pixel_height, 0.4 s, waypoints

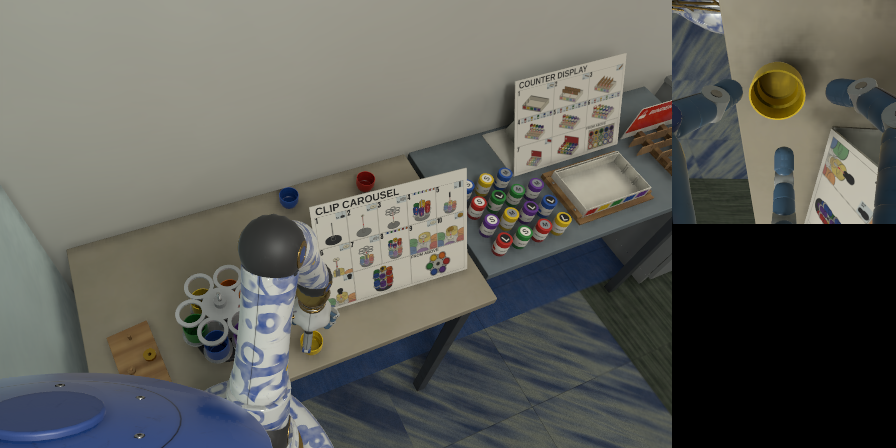R 24 1213 541, 0 100 0, 10 0 99, 71, tips 0 -43 147, 37 22 147, -38 22 147. Base. Camera 1298, 6 82 57, 100 -7 0

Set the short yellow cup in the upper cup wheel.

R311335068501500500499t500501500i500500500m500500500
